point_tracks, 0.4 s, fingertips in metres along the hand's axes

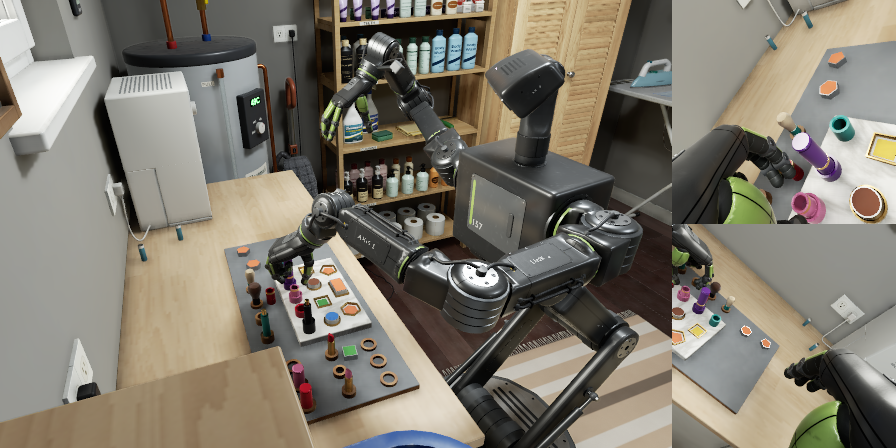R 36 -239 1189, 3 87 50, -91 23 -35, 96, tips 15 -12 123, 21 106 124, 4 106 125, -13 107 122, -28 104 102. L -93 117 989, 4 84 54, 95 13 -27, 34, tips 15 -22 124, 24 -71 125, 7 -71 125, -10 -41 63, -21 -40 57. Camera 674, -3 -87 -49
0: (348.0, 84.8, 1.129)
1: (368.4, 128.0, 1.209)
2: (328.5, 135.2, 1.169)
3 thumb: (0.015, -0.012, 0.123)
4 index: (0.021, 0.106, 0.124)
5 middle: (0.004, 0.106, 0.125)
6 ring: (-0.013, 0.107, 0.122)
7 little: (-0.028, 0.104, 0.102)
10: (287.3, 230.6, 0.924)
11: (303.9, 278.7, 0.981)
12: (281.0, 274.6, 0.996)
13 thumb: (0.015, -0.022, 0.124)
14 index: (0.024, -0.071, 0.125)
15 middle: (0.007, -0.071, 0.125)
16 ring: (-0.010, -0.041, 0.063)
17 little: (-0.021, -0.040, 0.057)

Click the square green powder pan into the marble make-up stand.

0: (348.0, 84.8, 1.130)
1: (368.5, 128.0, 1.210)
2: (328.6, 135.2, 1.170)
10: (289.5, 214.5, 0.897)
11: (307.3, 262.9, 0.960)
12: (281.1, 263.5, 0.961)
13 thumb: (0.015, -0.021, 0.124)
14 index: (0.024, -0.072, 0.125)
15 middle: (0.007, -0.072, 0.125)
16 ring: (-0.010, -0.041, 0.066)
17 little: (-0.021, -0.040, 0.059)
